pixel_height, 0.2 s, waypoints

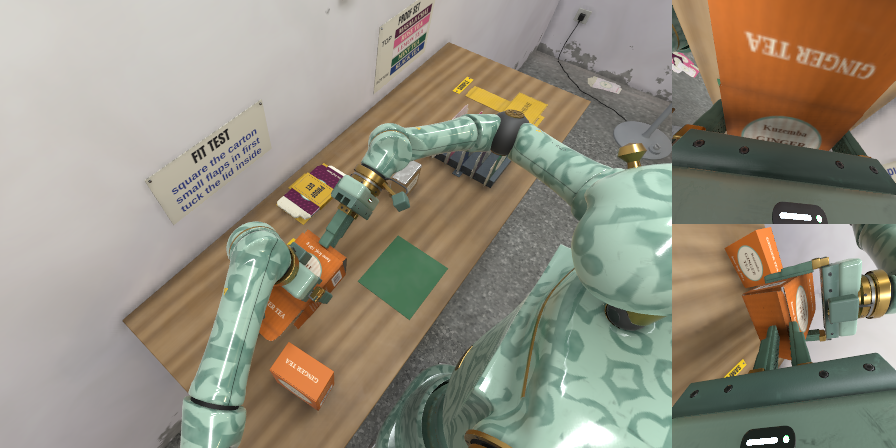R -16 622 372, -55 49 -68, -33 -87 -36, 15. L -63 669 315, 23 94 25, -76 1 65, 103. Base. Camera 847, 0 83 55, 100 0 0

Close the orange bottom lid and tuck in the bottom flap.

R327241225497500503499 L303279178500500500496 B500500500
